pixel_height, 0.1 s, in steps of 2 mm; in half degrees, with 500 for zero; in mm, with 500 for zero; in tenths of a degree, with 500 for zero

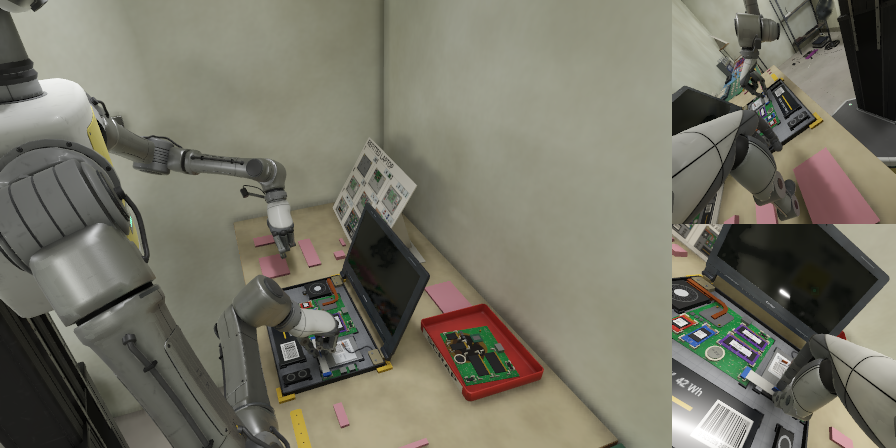R -76 722 642, 0 100 0, 95 0 30, 0, tips 17 39 133, 18 58 136, 7 48 68, -11 47 60. L -201 680 985, 0 100 0, -30 0 95, 29, tips 15 -19 122, 16 -82 123, 7 -47 80, -11 -43 71. Base. Camera 1602, -3 52 86, 100 6 0

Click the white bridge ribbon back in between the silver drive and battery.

R320350440500500500508t499495501i499511498m500499507r500499506 L280251461500500500501t500500500i500500500m500500500r500500500 B500500500
